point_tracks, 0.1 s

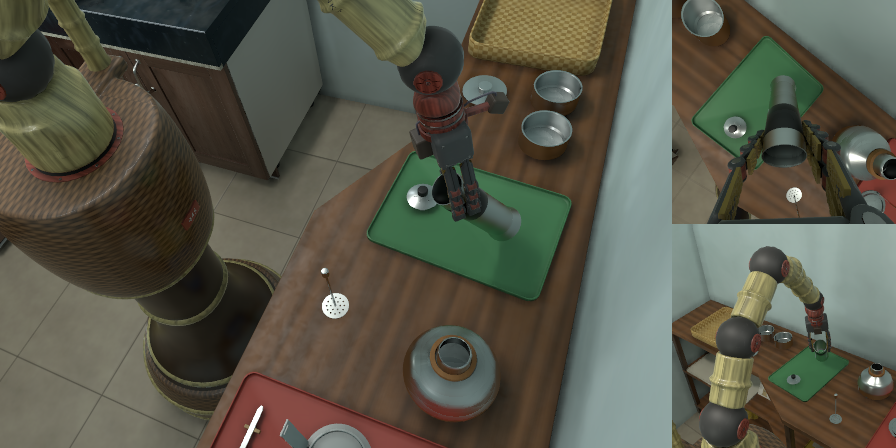R 200 -52 873, 30 55 78, 25 75 -62, 58. Base. Camera 930, -13 -53 -84
0: (446.0, 143.6, 0.779)
1: (446.7, 175.5, 0.897)
2: (465.2, 208.8, 0.849)
base: (0.000, 0.000, 0.000)

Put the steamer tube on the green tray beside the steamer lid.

0: (459.5, 131.6, 0.780)
1: (448.5, 169.9, 0.896)
2: (468.1, 198.4, 0.854)
